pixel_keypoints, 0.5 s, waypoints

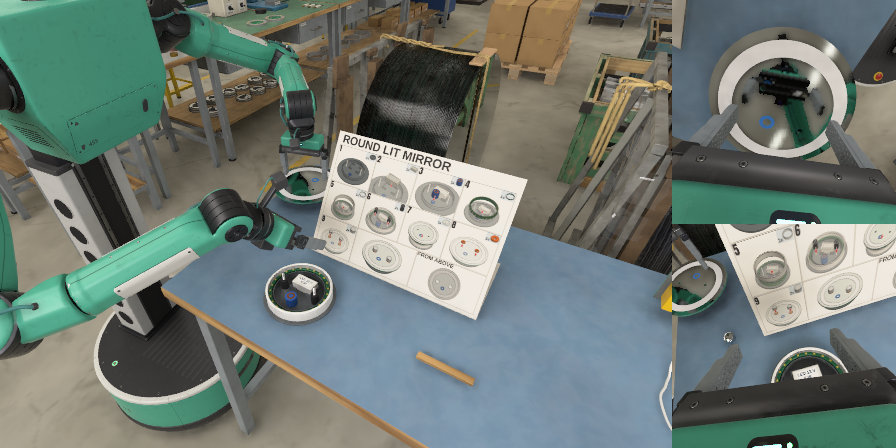R -77 18 838, 51 15 85, 75 40 -52, 110. L -90 -150 1156, 2 76 64, -96 -17 24, 110. Base. Camera 686, -2 -77 -63

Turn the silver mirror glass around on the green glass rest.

R425498500 L466375510 B500500500
